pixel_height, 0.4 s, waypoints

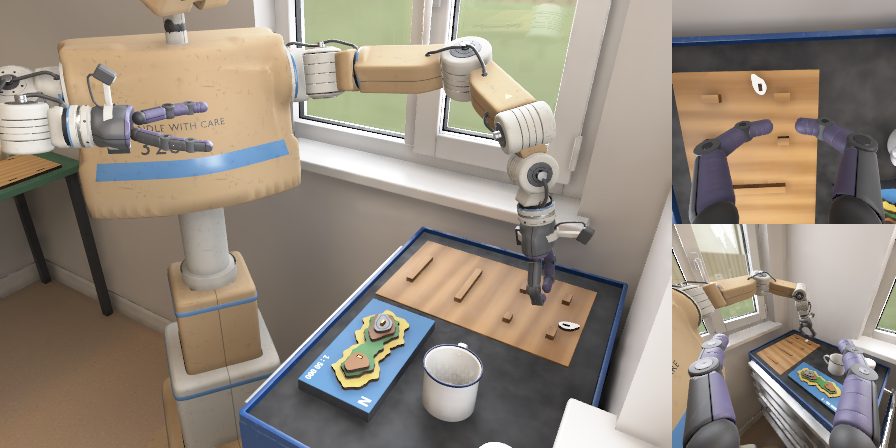R -204 255 763, 97 7 25, 24 8 -97, 126, tips 0 -74 146, 0 74 147. L 366 569 754, 21 96 -17, -54 -4 -84, 23, tips 0 20 130, 0 -19 131. Base. Camera 649, 0 49 87, 100 0 0

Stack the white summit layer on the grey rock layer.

R199124394500500500500 L573306053502473495501t500500500i500500500 B500500500
